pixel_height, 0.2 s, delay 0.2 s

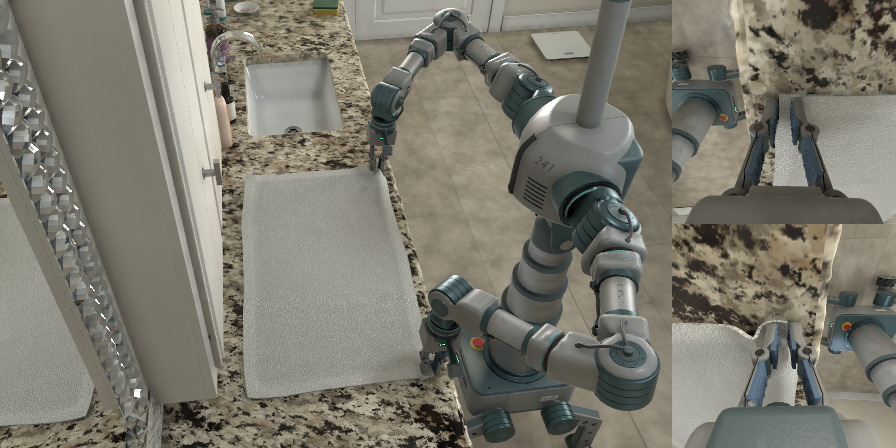R 107 1193 1461, -8 100 -1, 99 8 14, 11. L 190 1193 806, -8 100 -1, -99 -9 -13, 14. Base. Camera 1210, 0 70 72, 100 0 0

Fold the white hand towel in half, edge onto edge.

R376162025500500499489 L430362028500500500486 B500500500
